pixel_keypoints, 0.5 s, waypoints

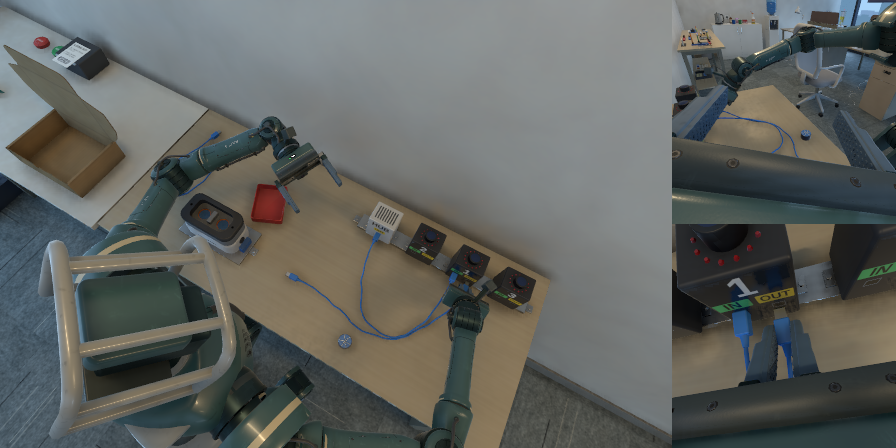R 369 191 1080, 30 -18 94, 86 47 -18, 15. L -46 -71 899, 54 79 -29, -84 54 -9, 110. Base. Camera 1889, 5 -45 -89

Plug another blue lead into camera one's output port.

R630615505625589503631594506 L455399500 B500500500
